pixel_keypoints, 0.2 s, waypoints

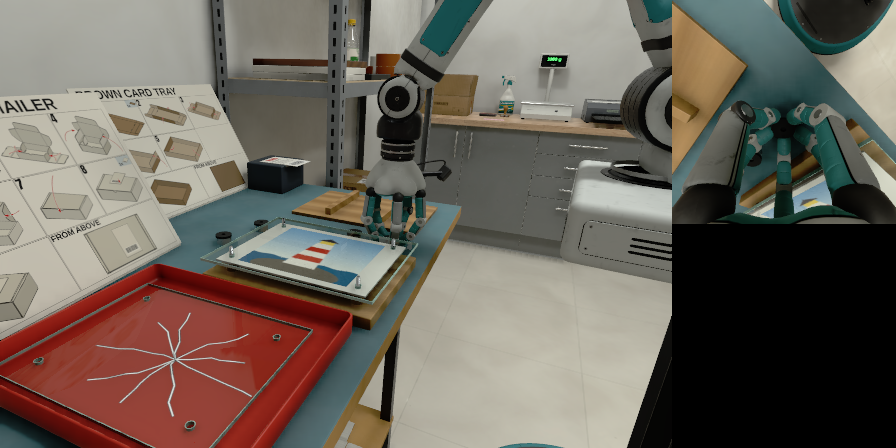R 104 24 800, -2 94 34, -60 26 -75, 25, tips 0 -21 146, 18 -6 146, 12 16 146, -12 16 146, -20 -7 146. Base. Camera 315, 3 -94 -34

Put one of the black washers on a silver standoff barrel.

R559419497558510491550517504t500504498i491502496m496494496r505494496l508504496 B500500500
